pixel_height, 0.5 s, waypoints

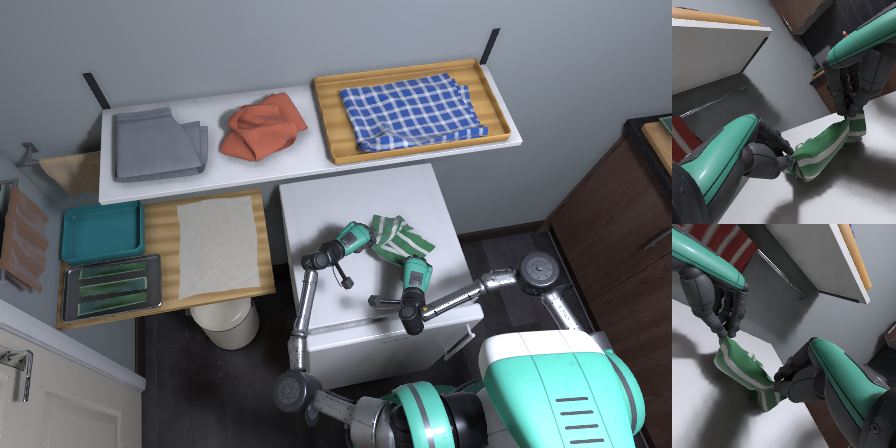R 260 1247 534, 9 83 56, 20 -56 80, 0, tips 15 38 126, 21 50 126, 4 48 126, -13 47 121, -28 49 110. L 152 1245 605, 46 83 33, -62 56 -55, 0, tips 14 -42 124, 21 -54 126, 4 -50 124, -12 -47 121, -28 -49 109. Base. Camera 1360, 4 88 47, 100 -4 0

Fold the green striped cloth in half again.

R399278080496500503501t501515495i499494498m500495497r500500500l500500500 L362256080496500502500t502490496i499510496m500500500r500500500l500499500 B500500500
